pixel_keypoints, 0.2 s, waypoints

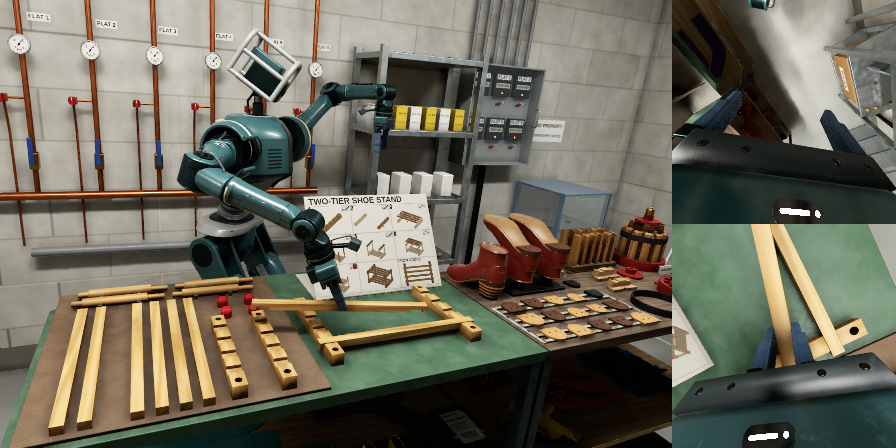R 12 187 1099, 35 88 32, 11 30 -95, 21. L 175 -299 1805, -7 96 28, 33 -25 91, 110. Base. Camera 578, 7 -96 -28

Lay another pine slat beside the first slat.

R509551512525609507527615526 L546338500 B500500500
